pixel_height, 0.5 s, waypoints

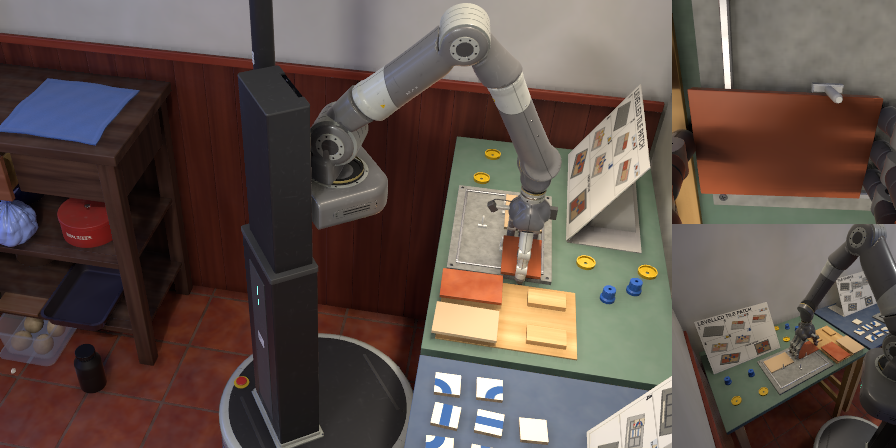R 479 1355 1570, 0 100 -1, 21 0 98, 146, tips 0 -86 177, 30 84 179, 0 84 178, -30 84 179. Base. Camera 1390, 0 63 78, 100 -1 0

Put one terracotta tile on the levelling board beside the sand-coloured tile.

R521250040506500499504t500500500i500503500m500503500r500503500 B500500500
